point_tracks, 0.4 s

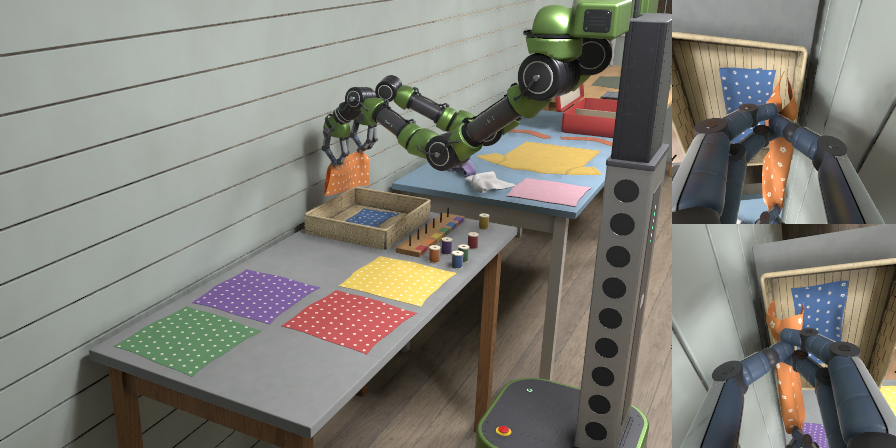R 87 -259 2605, -11 91 41, 85 30 -43, 0, tips 0 2 139, 12 4 142, -12 -3 145. L -9 -201 2452, -11 91 41, -85 -30 43, 0, tips 0 -7 140, 12 -14 143, -12 -4 146. Base. Camera 897, -1 -94 -35
0: (364.9, 113.2, 2.555)
1: (358.0, 146.4, 2.609)
2: (363.0, 147.9, 2.600)
3: (0.000, 0.002, 0.139)
4: (0.012, 0.004, 0.142)
5: (-0.012, -0.003, 0.145)
10: (336.2, 124.6, 2.403)
11: (329.4, 159.6, 2.456)
12: (334.7, 161.2, 2.448)
13: (0.000, -0.007, 0.140)
14: (0.012, -0.014, 0.143)
15: (-0.012, -0.004, 0.146)
base: (0.000, 0.000, 0.000)

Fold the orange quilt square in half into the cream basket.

0: (365.3, 113.1, 2.558)
1: (358.3, 146.3, 2.611)
2: (363.4, 147.8, 2.603)
3: (0.000, 0.021, 0.126)
4: (0.012, -0.010, 0.135)
5: (-0.012, -0.025, 0.131)
10: (336.7, 124.3, 2.405)
11: (329.8, 159.2, 2.458)
12: (335.1, 160.9, 2.450)
13: (0.000, -0.028, 0.123)
14: (0.012, -0.001, 0.137)
15: (-0.012, 0.022, 0.130)
